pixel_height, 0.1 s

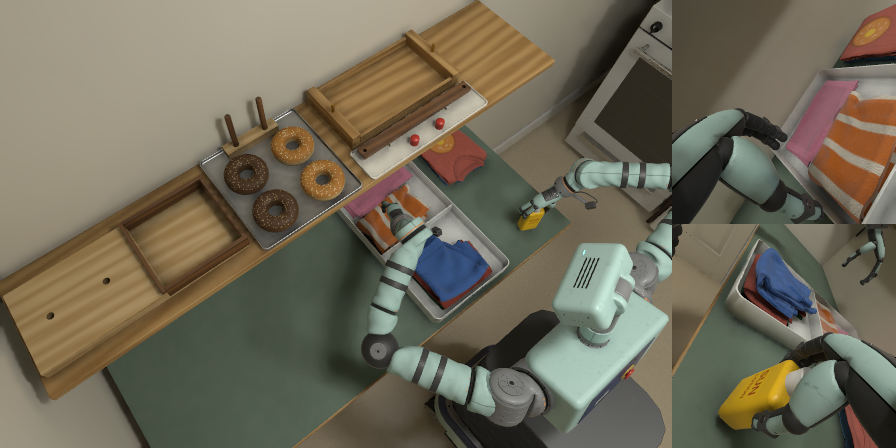R 598 1384 728, -3 100 -1, -97 -3 -22, 50, tips 13 8 105, 18 71 105, 4 71 105. L 152 1285 650, -6 99 12, 34 13 -93, 70, tips 13 2 104, 18 -81 106, 4 -80 106. Base. Camera 1473, -1 89 45, 100 1 0

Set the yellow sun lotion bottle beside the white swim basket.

R533209108500503501485t500516498i500492500m500493499 L392221188500500500501t500499500i500500500m500500500
